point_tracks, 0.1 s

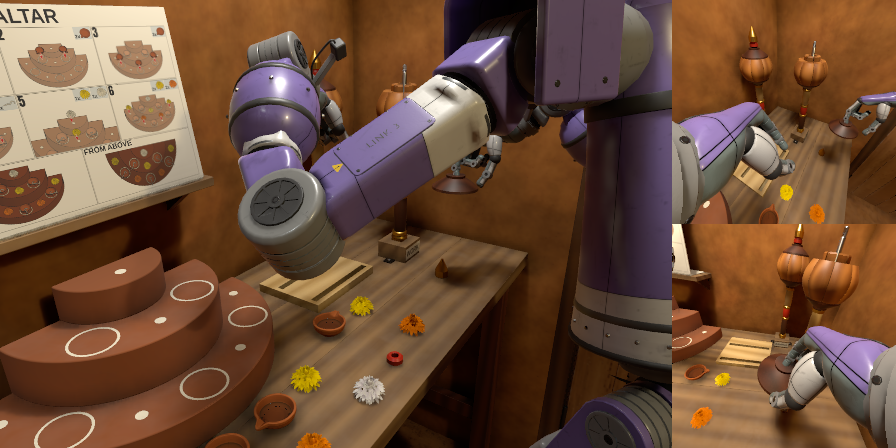R 277 -99 1029, -35 93 12, -65 -33 68, 28, tips 15 17 124, 15 76 125, 6 43 75, -10 40 66. L 24 -134 869, 57 73 39, 17 36 -92, 8, tips 15 -30 124, 15 -64 126, 6 -43 74, -10 -40 66. Base. Camera 562, -2 -93 -37
0: (490.4, 120.6, 1.015)
1: (477.8, 178.8, 1.013)
2: (458.7, 172.6, 1.046)
3: (0.015, 0.017, 0.124)
4: (0.015, 0.076, 0.125)
5: (0.006, 0.043, 0.075)
6: (-0.010, 0.040, 0.066)
10: (308.2, 90.2, 0.822)
11: (350.1, 148.7, 0.856)
12: (346.9, 145.2, 0.882)
13: (0.015, -0.030, 0.124)
14: (0.015, -0.064, 0.126)
15: (0.006, -0.043, 0.074)
16: (-0.010, -0.040, 0.066)
base: (0.000, 0.000, 0.000)

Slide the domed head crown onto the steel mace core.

0: (490.4, 120.5, 1.014)
1: (477.8, 178.7, 1.013)
2: (458.7, 172.5, 1.045)
6: (-0.010, 0.040, 0.067)
10: (308.2, 90.3, 0.822)
11: (350.0, 148.7, 0.856)
12: (346.9, 145.2, 0.882)
14: (0.015, -0.063, 0.126)
base: (0.000, 0.000, -0.001)
